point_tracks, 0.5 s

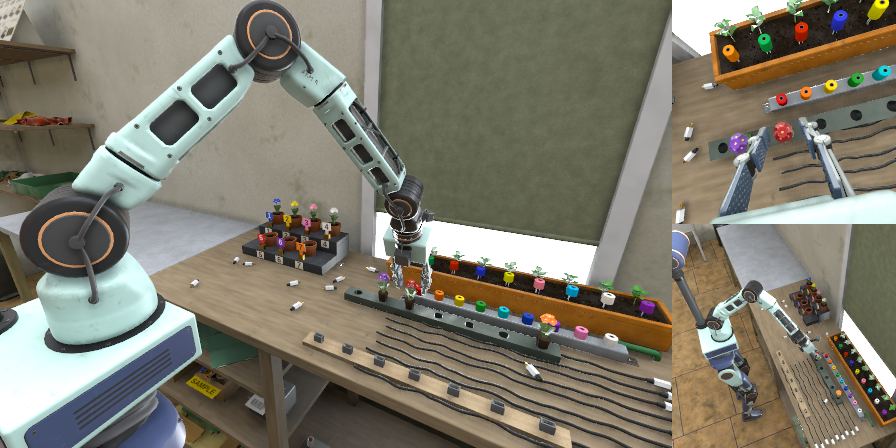R 192 149 801, 21 72 66, 88 16 -46, 52. Base. Camera 516, -1 -94 -35
0: (408.0, 250.7, 0.721)
1: (397.0, 278.6, 0.817)
2: (425.0, 285.6, 0.785)
base: (0.000, 0.000, 0.000)

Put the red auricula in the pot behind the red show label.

0: (407.6, 255.6, 0.725)
1: (396.8, 282.6, 0.822)
2: (424.6, 289.8, 0.789)
